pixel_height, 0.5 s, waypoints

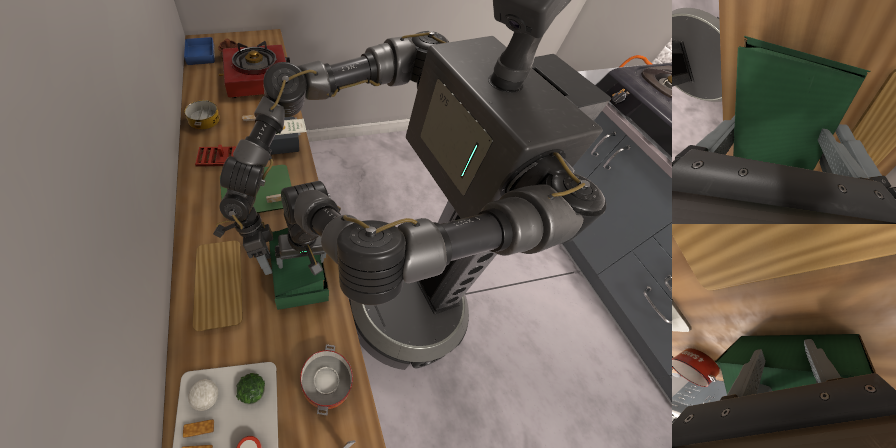R -162 867 478, 25 92 -29, -19 34 92, 56. L -64 835 468, -7 99 9, -98 -5 -20, 101. Base. Camera 931, 3 82 58, 100 -4 0

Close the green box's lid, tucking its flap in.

R266261063500500500500 L302261090502500493499 B500500500
